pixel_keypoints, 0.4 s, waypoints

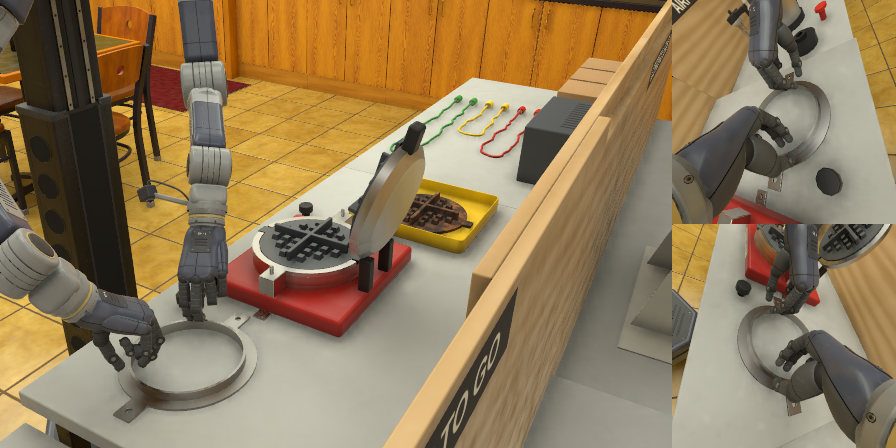R -306 200 974, -3 88 47, 86 -22 46, 16, tips 15 31 124, 24 62 125, 6 62 125, -10 40 66, -22 39 60. L -230 140 1092, -2 88 47, 0 -47 88, 16, tips 15 -32 124, 24 -62 126, 6 -63 125, -10 -40 66, -22 -39 60. Base. Camera 1484, 3 -88 -47

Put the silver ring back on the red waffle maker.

R286619512287721513305713508t500505501i500495501m500493500r500500500l500500500 L357550511364634505362646516t500493500i500509500m500507500r500500500l501500500 B500500500
